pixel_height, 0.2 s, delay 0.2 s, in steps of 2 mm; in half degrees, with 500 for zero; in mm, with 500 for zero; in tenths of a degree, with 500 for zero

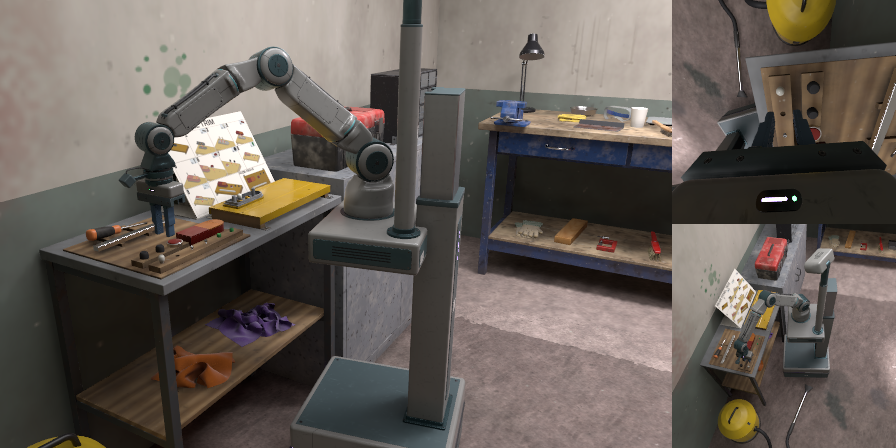R -415 484 1347, 1 100 1, -86 0 50, 26. Base. Camera 1433, 0 33 94, 100 0 0

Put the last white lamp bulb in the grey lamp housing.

R159242462499501500500 B500500500
